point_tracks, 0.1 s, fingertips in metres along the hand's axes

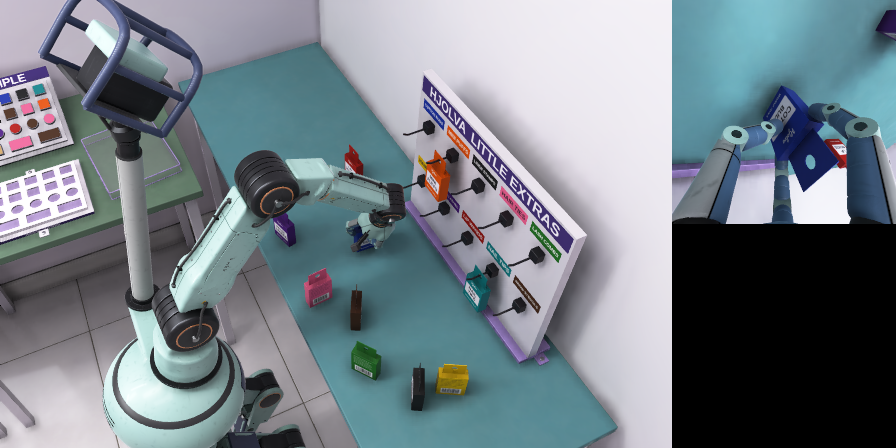R 88 27 1720, -13 30 95, -36 -90 24, 46, tips 0 -10 147, 38 18 148, -38 18 148. Base. Camera 2231, -2 -64 -76
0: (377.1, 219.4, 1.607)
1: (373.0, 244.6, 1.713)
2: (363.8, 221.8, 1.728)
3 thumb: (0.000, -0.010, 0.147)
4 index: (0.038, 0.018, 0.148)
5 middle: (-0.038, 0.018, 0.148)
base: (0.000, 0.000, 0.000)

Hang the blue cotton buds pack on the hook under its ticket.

0: (375.4, 209.6, 1.586)
1: (372.0, 232.8, 1.694)
2: (367.8, 214.1, 1.708)
4 index: (0.022, 0.015, 0.145)
5 middle: (-0.023, 0.015, 0.146)
